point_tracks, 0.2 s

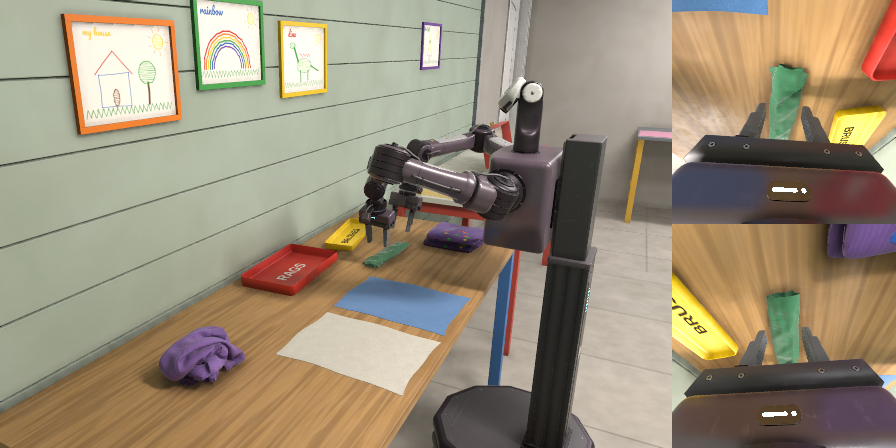R 234 11 1987, -19 97 12, 85 23 -47, 50. L 141 57 1838, 8 84 53, -86 -22 46, 51. Base. Camera 1486, 0 -95 -31
0: (406.0, 193.6, 1.972)
1: (390.6, 223.7, 2.004)
2: (408.1, 228.1, 1.971)
10: (375.6, 209.4, 1.774)
11: (367.6, 237.4, 1.855)
12: (386.3, 242.3, 1.822)
base: (0.000, 0.000, 0.000)

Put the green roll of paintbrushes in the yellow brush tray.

0: (403.7, 192.6, 1.978)
1: (390.0, 223.5, 2.006)
2: (407.7, 226.7, 1.971)
10: (372.6, 208.5, 1.776)
11: (366.5, 237.5, 1.854)
12: (385.3, 241.1, 1.820)
